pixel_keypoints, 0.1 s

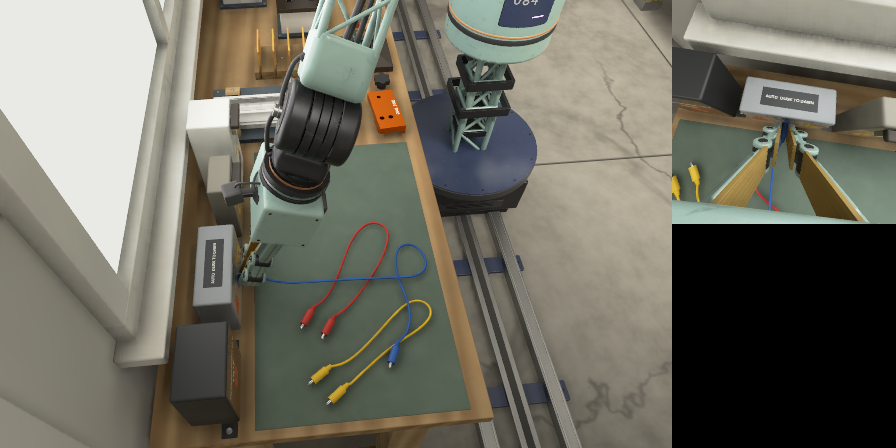R -141 77 852, -35 58 74, -11 -81 58, 12. Base. Camera 1546, 0 -58 -82

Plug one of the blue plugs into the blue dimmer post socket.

R434505499415585494415549504 B500500500
